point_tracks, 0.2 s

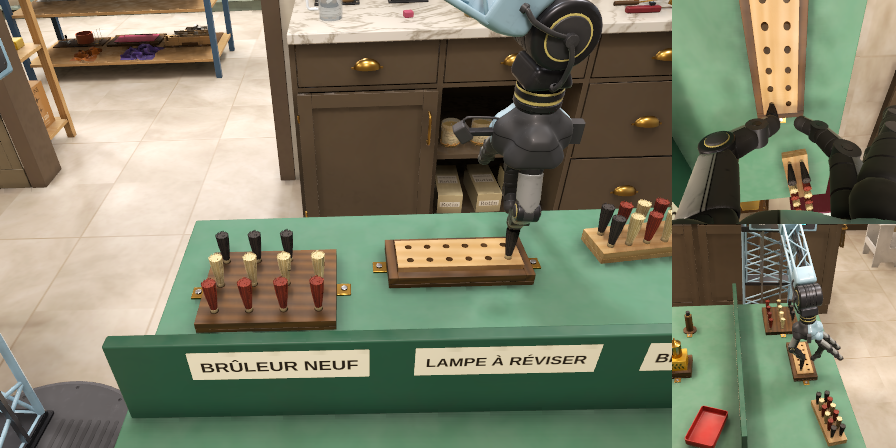R 265 -19 810, 5 76 65, 9 -65 76, 18, tips 0 -17 171, 30 125 157, 0 24 178, -30 125 157. Base. Camera 574, -4 -81 -59
0: (527.8, 140.4, 0.733)
1: (515.3, 218.1, 0.796)
2: (511.2, 202.0, 0.824)
3: (0.000, -0.017, 0.171)
4: (0.030, 0.125, 0.157)
5: (0.000, 0.024, 0.178)
6: (-0.030, 0.125, 0.157)
base: (0.000, 0.000, 0.000)

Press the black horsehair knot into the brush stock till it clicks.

0: (525.6, 152.4, 0.743)
1: (513.7, 230.6, 0.802)
2: (508.3, 208.3, 0.841)
3: (0.000, -0.031, 0.178)
4: (0.030, 0.124, 0.158)
6: (-0.030, 0.124, 0.158)
